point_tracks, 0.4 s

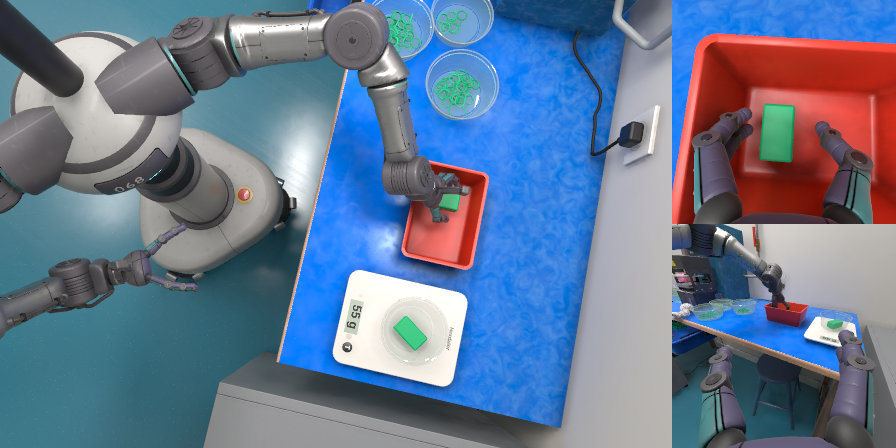R -237 53 898, 97 -21 11, 23 94 -25, 83, tips 0 -50 96, 8 49 97, -8 49 97. L 203 -41 1027, 54 20 82, -22 97 -8, 52, tips 0 32 96, 8 -31 97, -8 -31 97. Camera 1056, 1 -14 -99
0: (107.1, 273.9, 0.885)
1: (179.0, 226.1, 0.910)
2: (190.0, 288.7, 0.885)
3: (0.000, -0.050, 0.096)
4: (0.008, 0.049, 0.097)
5: (-0.008, 0.049, 0.097)
10: (419.9, 183.4, 0.929)
11: (443.6, 219.5, 1.024)
12: (451.8, 181.0, 1.030)
13: (0.000, 0.032, 0.096)
14: (0.008, -0.031, 0.097)
15: (-0.008, -0.031, 0.097)

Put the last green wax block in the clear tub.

0: (107.1, 273.9, 0.885)
1: (179.0, 226.0, 0.910)
2: (190.0, 288.7, 0.885)
10: (418.0, 185.1, 0.939)
11: (441.7, 220.6, 1.034)
12: (449.6, 182.1, 1.040)
